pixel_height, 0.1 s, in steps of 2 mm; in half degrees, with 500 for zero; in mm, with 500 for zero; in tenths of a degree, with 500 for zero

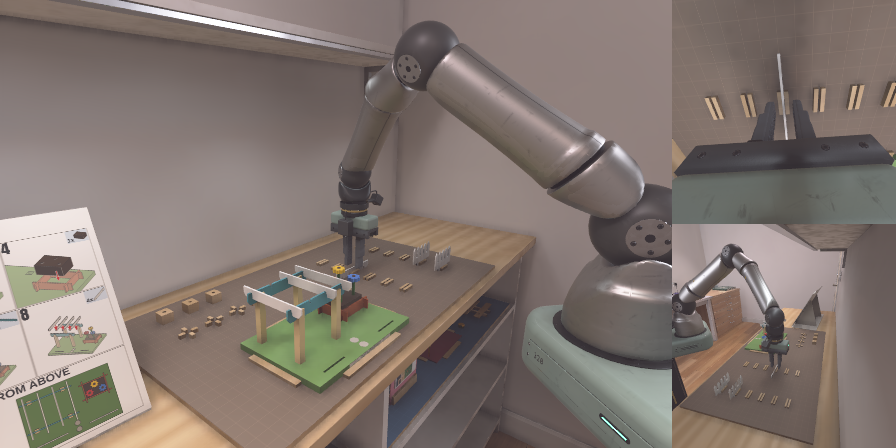R 44 361 939, 0 100 0, 78 0 -62, 22. Base. Camera 1202, 0 27 96, 100 0 0

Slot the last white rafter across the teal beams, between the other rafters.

R353264415500500500500 B500500500
